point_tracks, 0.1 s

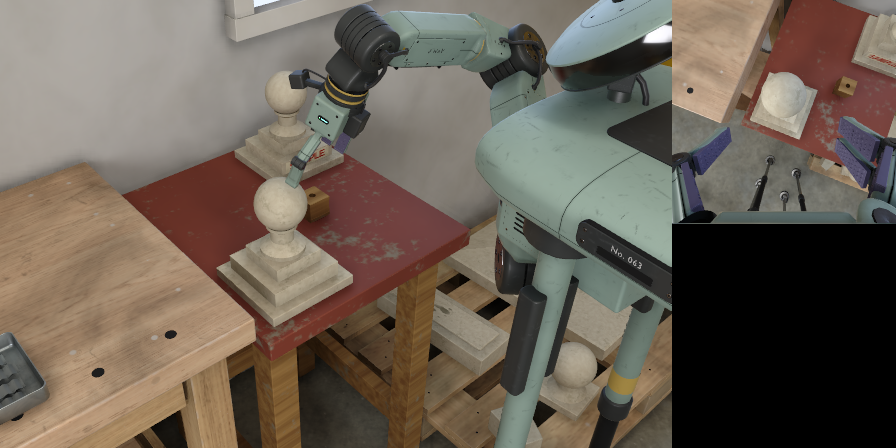R -37 -95 1167, -32 64 70, 48 -52 70, 120. Base. Camera 889, 0 -80 -60
0: (336.3, 107.0, 1.084)
1: (288.9, 184.9, 1.118)
2: (333.3, 144.0, 1.217)
base: (0.000, 0.000, 0.000)

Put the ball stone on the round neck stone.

done
